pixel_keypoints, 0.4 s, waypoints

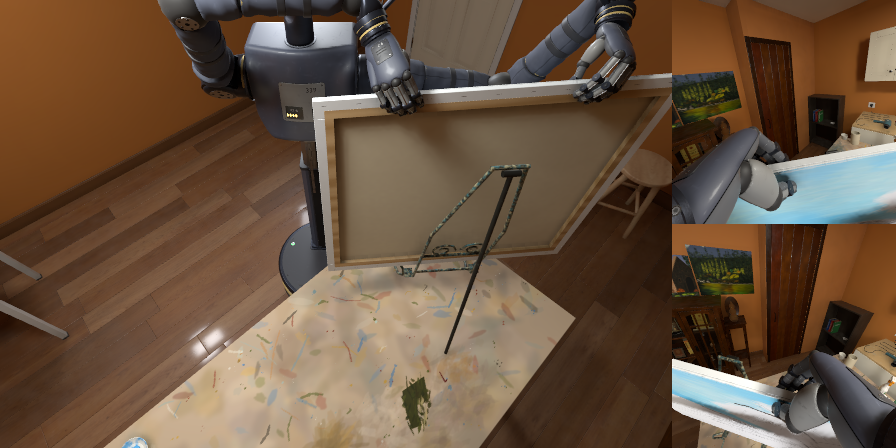R 160 -247 697, 56 50 66, 1 79 -61, 10, tips 15 32 124, 21 56 125, 4 58 125, -12 59 121, -27 58 109. L 490 -267 706, -47 76 45, -21 -59 78, 10, tips 14 -29 125, 20 -53 124, 4 -55 125, -13 -56 122, -28 -58 109. Camera 1237, -3 -56 -83

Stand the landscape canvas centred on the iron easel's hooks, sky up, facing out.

R559237500586306494587314503t509534484i499490496m501496498r501496499l499493498 L795208504744297492753300502t510461482i500512495m500503499r500502499l500504499
